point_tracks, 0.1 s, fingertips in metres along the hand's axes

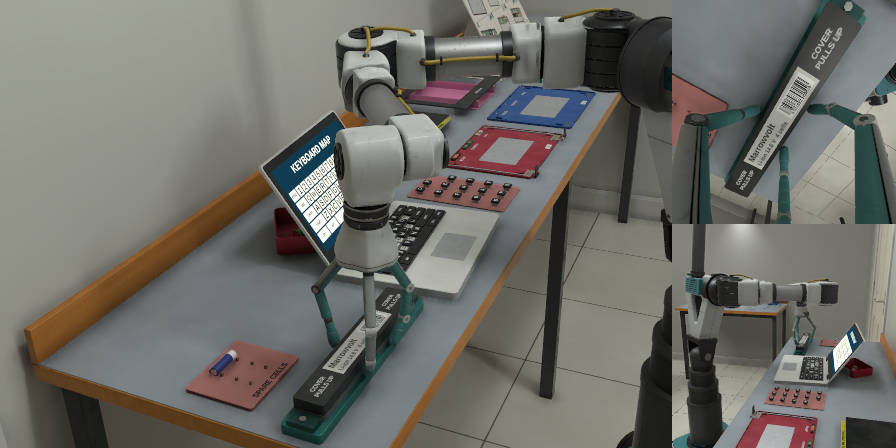R 42 177 1158, 1 89 45, 89 19 -41, 81, tips 0 -48 199, 42 23 200, -39 23 200. Base. Camera 697, -5 -90 -44
0: (365.1, 274.7, 1.103)
1: (333.0, 339.0, 1.178)
2: (398.0, 357.4, 1.137)
3 thumb: (0.000, -0.048, 0.199)
4 index: (0.042, 0.023, 0.200)
5 middle: (-0.039, 0.023, 0.200)
base: (0.000, 0.000, 0.000)

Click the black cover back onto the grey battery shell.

0: (364.0, 256.2, 1.092)
1: (332.9, 322.6, 1.166)
2: (395.7, 339.9, 1.127)
3 thumb: (0.000, -0.045, 0.200)
4 index: (0.039, 0.022, 0.200)
5 middle: (-0.038, 0.023, 0.199)
